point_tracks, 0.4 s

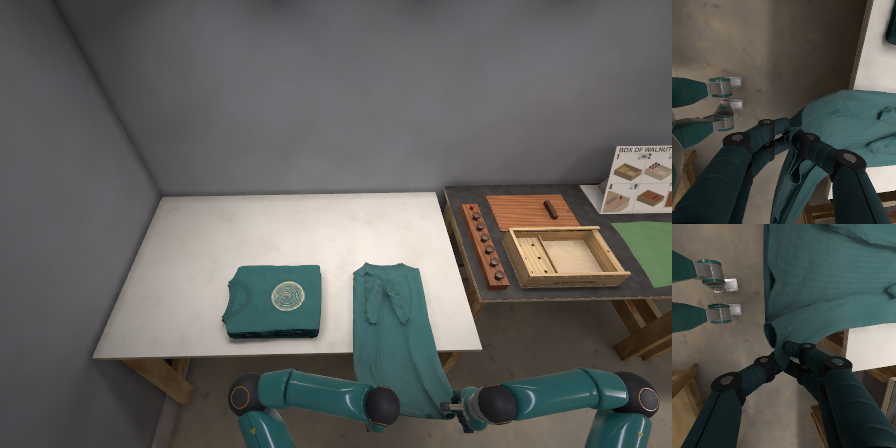R 324 489 897, -1 53 85, -1 -85 53, 0, tips 0 -7 146, 12 6 147, -12 4 147. L 95 496 897, 0 53 85, -1 -85 53, 0, tips 0 13 145, 12 0 147, -12 0 146. Base. Camera 1201, -1 -65 -76
0: (475.4, 406.9, 0.795)
1: (459.7, 414.6, 0.891)
2: (458.2, 405.9, 0.902)
3: (0.000, -0.007, 0.146)
4: (0.012, 0.006, 0.147)
5: (-0.012, 0.004, 0.147)
10: (376.1, 409.1, 0.795)
11: (371.2, 408.1, 0.902)
12: (371.7, 416.9, 0.892)
13: (0.000, 0.013, 0.145)
14: (0.012, 0.000, 0.147)
15: (-0.012, 0.000, 0.146)
base: (0.000, 0.000, 0.000)

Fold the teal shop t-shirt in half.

0: (481.5, 411.9, 0.763)
1: (465.2, 422.2, 0.856)
2: (463.4, 413.1, 0.867)
3: (0.000, 0.025, 0.123)
4: (0.012, -0.021, 0.131)
5: (-0.012, -0.022, 0.131)
10: (377.4, 414.0, 0.765)
11: (372.5, 415.3, 0.869)
12: (373.1, 424.4, 0.857)
13: (0.000, -0.017, 0.126)
14: (0.012, 0.025, 0.131)
15: (-0.012, 0.024, 0.130)
